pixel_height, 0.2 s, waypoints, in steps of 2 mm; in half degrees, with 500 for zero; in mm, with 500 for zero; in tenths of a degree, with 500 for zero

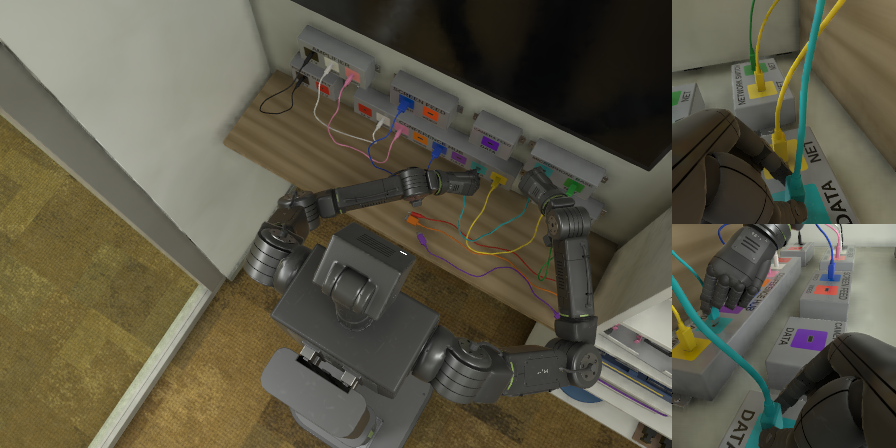R 380 1359 585, 39 68 62, -83 -3 55, 5, tips 11 26 104, 13 50 106, 6 38 52, -9 35 47, -18 35 43. L 254 1509 664, 47 57 67, -85 10 52, 3, tips 11 -29 104, 14 -52 106, 6 -37 53, -9 -36 47, -19 -36 42. Base. Camera 2504, -7 94 34, 100 7 0

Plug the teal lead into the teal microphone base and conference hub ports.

R537177572500500499495t504521492i504479491m500500500r501498502l500499501 L472174498501500498497t504478491i503522491m500500501r500500500l500500500 B500499500
